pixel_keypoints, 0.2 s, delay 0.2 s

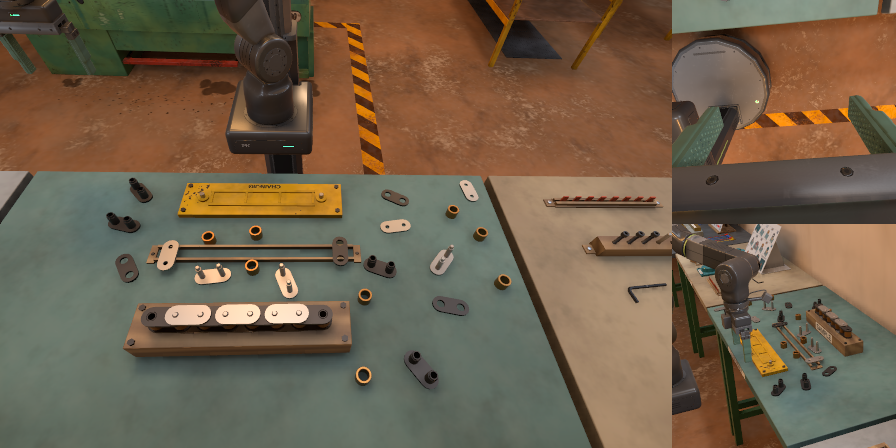R -573 -325 686, -5 60 80, -100 0 -6, 110. Base. Camera 626, 5 -60 -80

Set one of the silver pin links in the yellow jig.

R182167499257267499191264499 B598511493
